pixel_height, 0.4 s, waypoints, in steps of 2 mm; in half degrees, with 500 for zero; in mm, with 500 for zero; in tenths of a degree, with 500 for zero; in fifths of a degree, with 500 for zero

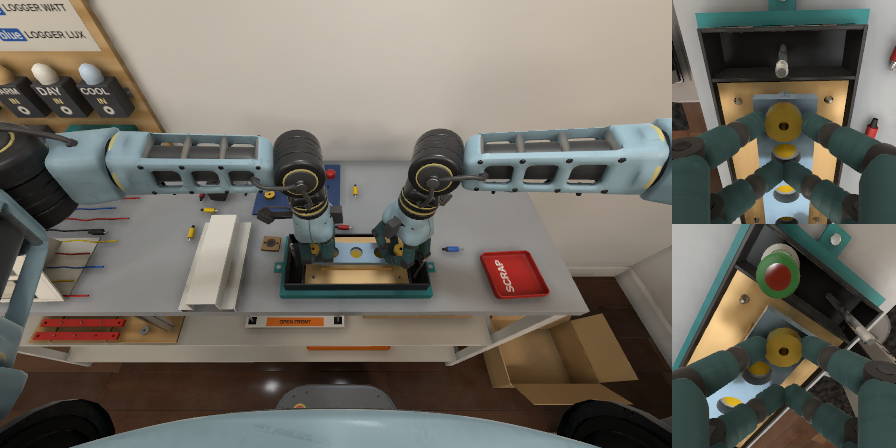R 114 474 262, -9 99 -6, 58 0 -82, 19, tips 19 -18 130, 19 18 131, -19 6 126, -19 -6 126. L -28 474 272, 10 100 0, 3 0 100, 19, tips 18 17 130, 19 -18 131, -19 -6 126, -19 5 126. Base. Head 0 55. Camera 1363, 0 82 57, 100 0 0

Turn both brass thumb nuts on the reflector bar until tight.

R392243445501624500485t500514495i500477490m500491496r500509496 L316254445499623499485t500486495i500521491m500508497r500492497 B500500500
